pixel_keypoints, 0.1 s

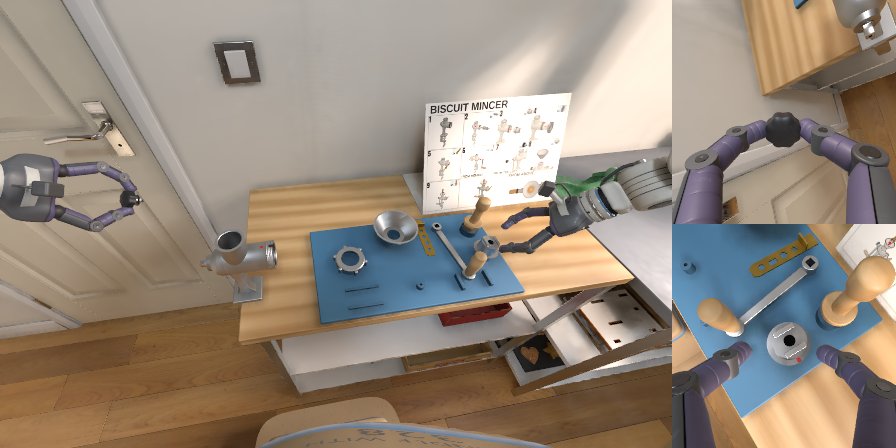R 389 27 611, -49 38 78, 45 -66 60, 58, tips 0 -38 146, 0 37 147. L -370 -44 474, 41 5 91, -8 100 -2, 23, tips 0 19 145, 0 -20 146. Base. Head -9 49. Camera 583, 0 -66 -75

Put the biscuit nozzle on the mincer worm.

R735487507672538507675500510t500500500i500500500 L192444500289474500292450500t500476489i500535482 B500500500 E501500
